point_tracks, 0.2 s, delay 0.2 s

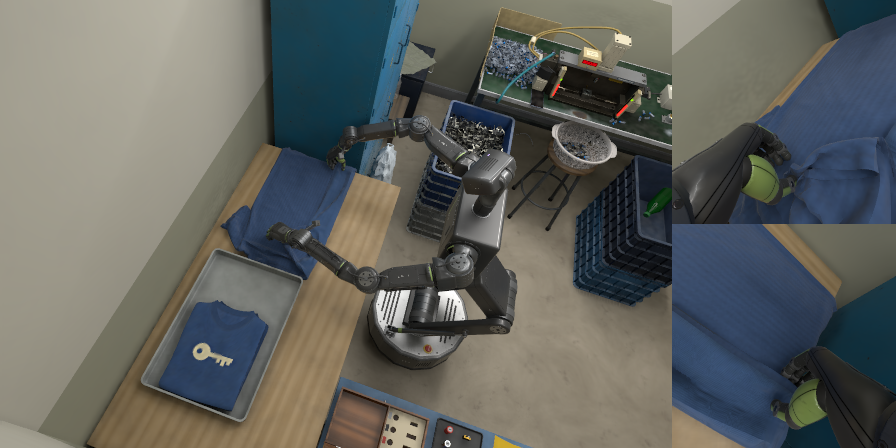R 13 -263 2145, 26 60 75, -91 -10 39, 22, tips 15 28 124, 21 66 125, 4 65 125, -13 66 122, -28 68 110. L -234 57 1909, -23 41 88, 70 70 -15, 22, tips 15 -29 124, 21 -65 125, 4 -66 125, -13 -66 122, -28 -68 109. Base. Camera 2490, 9 -53 -84
0: (330.9, 148.7, 2.054)
1: (341.9, 167.5, 2.136)
2: (333.7, 167.0, 2.153)
3: (0.015, 0.028, 0.124)
4: (0.021, 0.066, 0.125)
5: (0.004, 0.065, 0.125)
6: (-0.013, 0.066, 0.122)
7: (-0.028, 0.068, 0.110)
10: (282.8, 224.9, 1.803)
11: (282.7, 240.1, 1.906)
12: (275.8, 233.1, 1.912)
13: (0.015, -0.029, 0.124)
14: (0.021, -0.065, 0.125)
15: (0.004, -0.066, 0.125)
16: (-0.013, -0.066, 0.122)
17: (-0.028, -0.068, 0.109)
base: (0.000, 0.000, 0.000)

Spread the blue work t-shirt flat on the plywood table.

0: (330.0, 145.1, 2.035)
1: (341.7, 164.3, 2.116)
2: (331.8, 163.7, 2.136)
3: (0.015, 0.022, 0.124)
4: (0.021, 0.072, 0.125)
5: (0.004, 0.072, 0.125)
6: (-0.013, 0.072, 0.122)
7: (-0.028, 0.074, 0.110)
10: (282.0, 222.0, 1.785)
11: (282.4, 238.1, 1.887)
12: (274.6, 230.0, 1.894)
13: (0.015, -0.024, 0.124)
14: (0.021, -0.069, 0.125)
15: (0.004, -0.070, 0.125)
16: (-0.013, -0.070, 0.122)
17: (-0.028, -0.072, 0.109)
